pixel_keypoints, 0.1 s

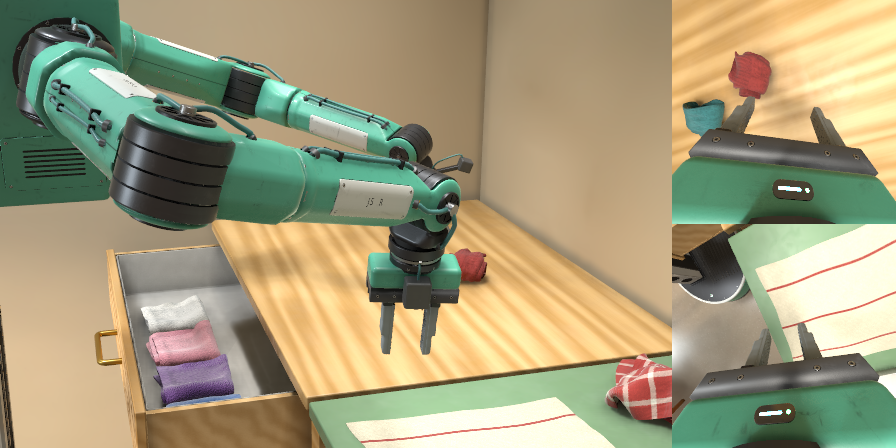R 90 154 1273, -6 89 44, 100 2 9, 40. L 205 38 1920, 33 88 34, -26 43 -86, 84. Base. Camera 846, 0 -95 -30

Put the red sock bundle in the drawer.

R577554500 L594447518610545518622505518 B500500500
